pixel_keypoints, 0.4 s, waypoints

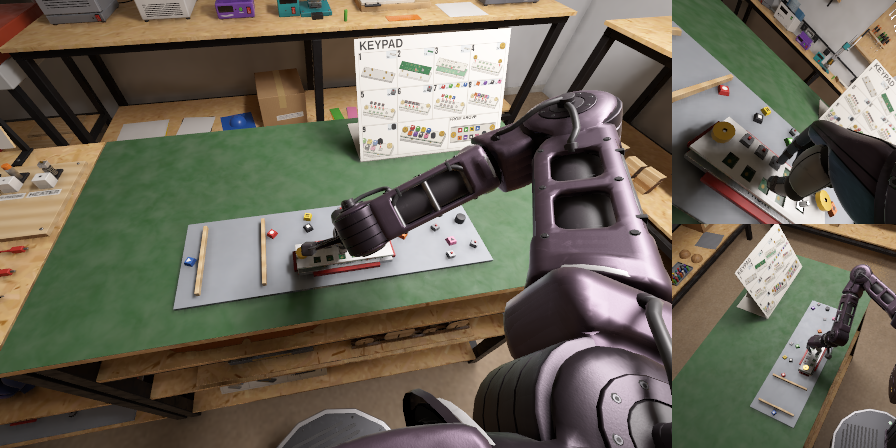R 11 40 603, 0 61 79, -13 -78 61, 9, tips 13 24 105, 13 54 105, 5 37 62, -8 34 55, -17 32 50. Base. Head -24 52. Camera 553, 0 -62 -78

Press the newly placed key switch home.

R506477522507544513504524520t500500500i499502500m500500500r500500500l500500500 B500500500 E501500
